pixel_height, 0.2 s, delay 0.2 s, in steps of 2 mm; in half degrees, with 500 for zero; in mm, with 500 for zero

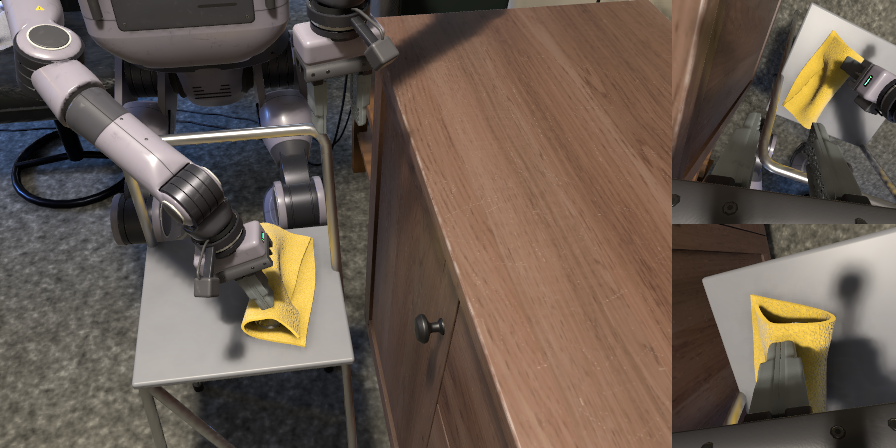R -107 722 560, 35 93 -4, -93 35 -10, 0. L 1 463 645, 0 100 0, -94 0 -34, 42. Camera 1277, 0 71 70, 100 0 0

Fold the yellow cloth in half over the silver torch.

R267298278499500498504 L338116407
